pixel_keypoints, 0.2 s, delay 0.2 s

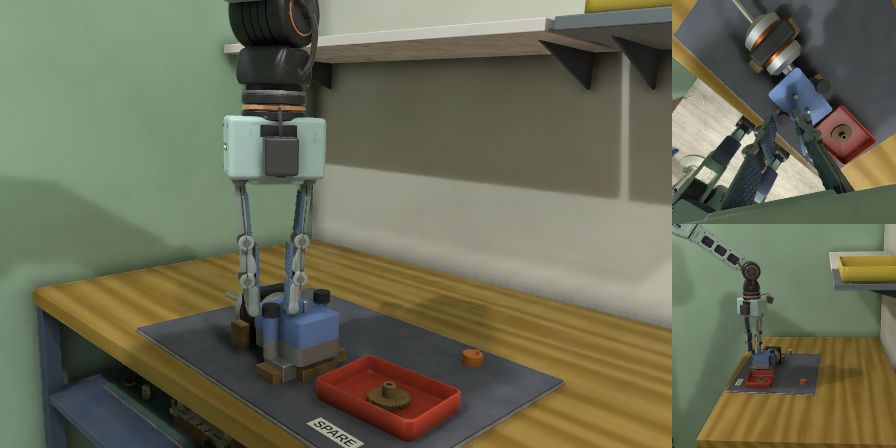R -67 72 623, -3 98 18, 96 -2 26, 27. Base. Camera 288, 3 -98 -19

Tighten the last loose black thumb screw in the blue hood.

R437425500424604475447587524
